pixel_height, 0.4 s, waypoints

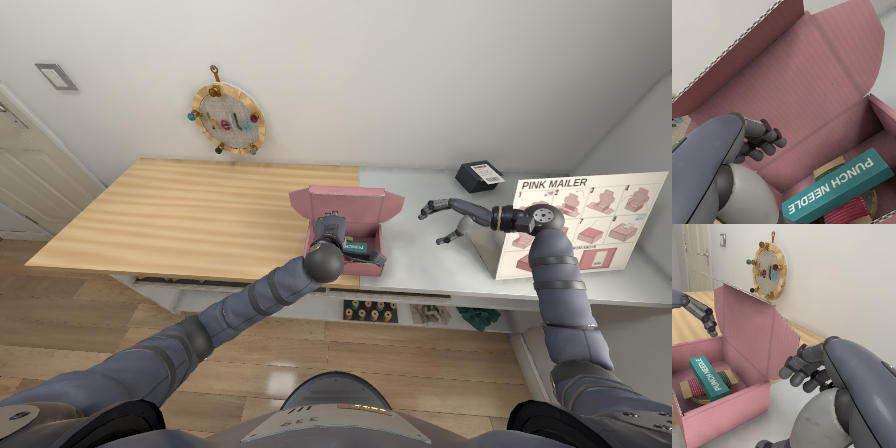R 260 472 382, -65 76 -6, -48 -35 80, 64, tips 15 7 124, 21 86 125, 4 86 125, -13 86 122, -27 88 109. L 6 508 370, 3 95 33, -6 33 -94, 84, tips 14 3 125, 21 -97 126, 4 -97 126, -13 -97 122, -27 -97 106. Base. Head 0 50. Camera 632, 0 77 64, 100 0 0

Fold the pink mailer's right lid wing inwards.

R432221164489524517499t500500500i500500500m500500500r500499500l500500500 L337239124500500500499t500500500i500500500m500500500r500501500 B500500500 E501500
